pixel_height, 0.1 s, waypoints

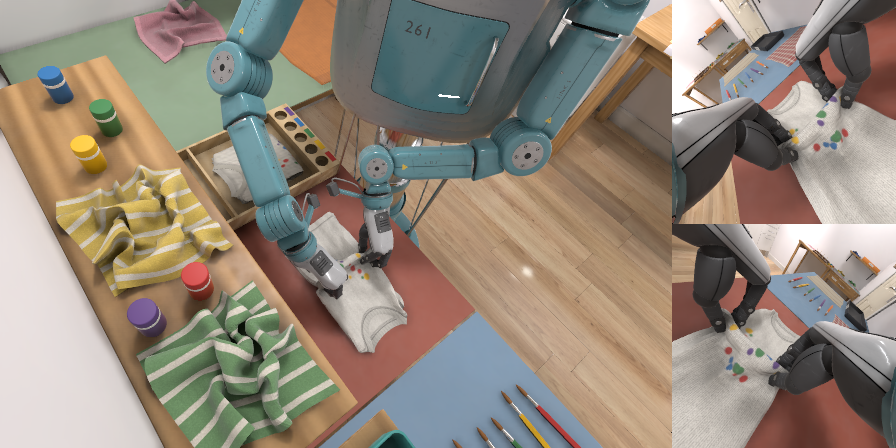R 78 819 347, 9 99 10, 75 0 -66, 3, tips 15 32 125, 21 49 125, 4 51 125. L 160 819 412, -12 99 -6, -45 0 89, 4, tips 15 -34 124, 22 -51 126, 4 -54 124. Base. Camera 866, 10 85 52, 99 -11 0

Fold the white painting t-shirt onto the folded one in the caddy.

R330276078501499499497t503533487i497480490m501491496 L367250077500500500496t503470488i497522489m500505497 B500500500
